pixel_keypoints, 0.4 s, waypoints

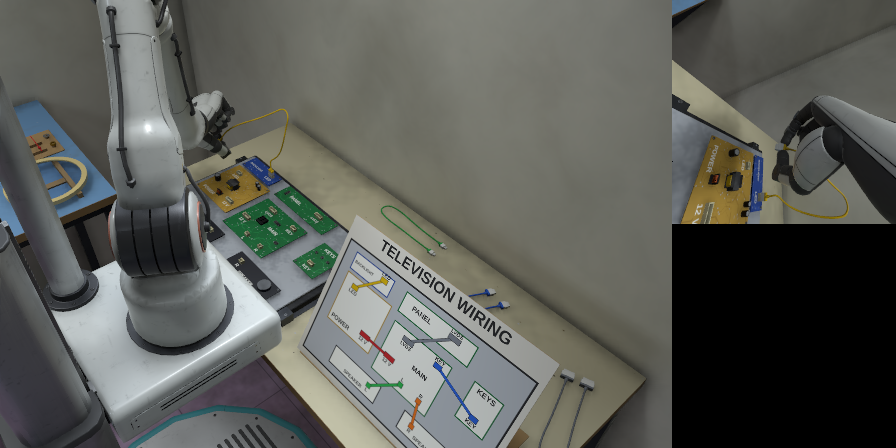R -272 -198 1450, 40 34 85, -36 -80 49, 1, tips 24 50 154, 27 81 157, 9 64 89, -14 61 79, -32 59 72. Base. Camera 967, 0 -74 -67

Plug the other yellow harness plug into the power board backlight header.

R364371531402388524400383522t502513494i502487493m500500500r500500500l501500500 B500500500
